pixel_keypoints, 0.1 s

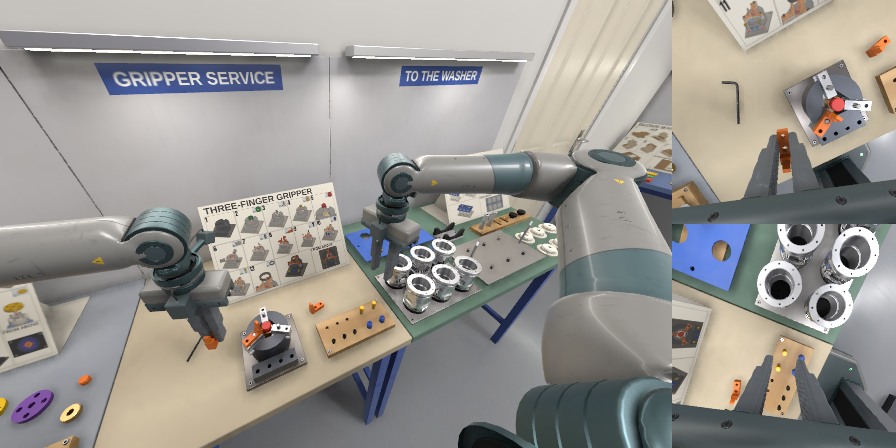R 118 118 580, 0 82 57, 62 45 -65, 34. L -257 232 473, -1 83 56, 100 -5 8, 15. Base. Camera 588, 0 -82 -57

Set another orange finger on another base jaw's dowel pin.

R550511500 L388569563408624558399627554 B500500500
